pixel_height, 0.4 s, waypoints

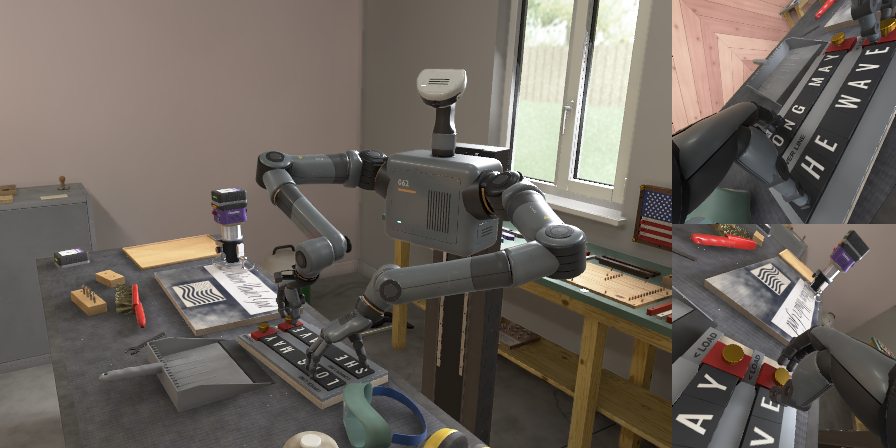R -113 619 1354, 0 100 0, -46 0 89, 34, tips 17 22 123, 26 72 124, 6 72 124, -13 40 67. L 9 629 1125, -1 100 -1, 99 1 16, 96, tips 17 13 122, 29 -106 123, 6 -107 125, -18 -107 121. Base. Camera 674, 0 27 96, 100 -1 0

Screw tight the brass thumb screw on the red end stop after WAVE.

R289315055500500500494t500505500i500497500m500497500r500500499 L338365041501500498500m500500500 B500500500
